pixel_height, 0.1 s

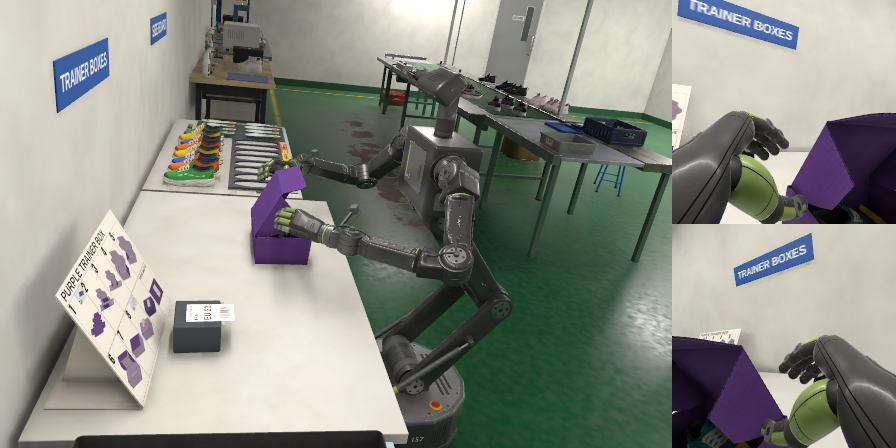R -146 660 1898, -9 44 -89, -80 -57 -20, 58, tips 15 10 124, 21 83 126, 4 83 125, -13 84 121, -27 85 109. L -59 660 1551, -49 43 76, 80 57 20, 58, tips 14 -11 125, 21 -83 125, 4 -83 125, -12 -83 122, -27 -86 109. Base. Camera 839, 5 39 92, 99 -12 0

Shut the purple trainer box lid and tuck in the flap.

R273180182500500500499t500500500i500500500m500500500r500500500l500500500 L289220179498501500501t501501500i500499500m500499500r500498500l500499500 B500500500
